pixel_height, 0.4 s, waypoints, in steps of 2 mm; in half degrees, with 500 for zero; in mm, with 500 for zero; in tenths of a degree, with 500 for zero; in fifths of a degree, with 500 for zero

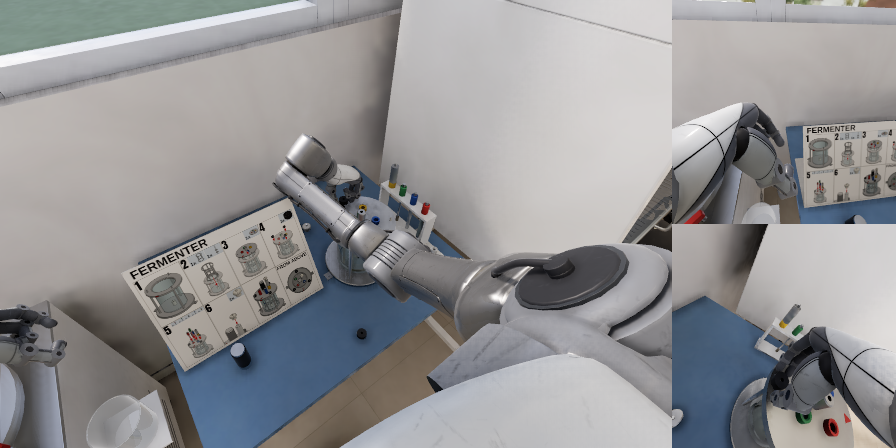R 23 650 681, 0 100 0, 88 0 48, 30, tips 15 27 134, 26 74 136, 7 74 136, -11 44 71. L -437 494 208, 40 82 41, 72 0 -70, 18, tips 16 -27 122, 18 -75 123, 7 -47 80, -11 -43 71. Base. Head -34 48. Camera 1617, 0 75 67, 100 0 0

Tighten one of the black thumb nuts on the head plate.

R342198484500486501504t500498500i500502500m500502500r500500500 L057334561500500500499t500499500i500500500m500500500r500499500 B500500500 E500500
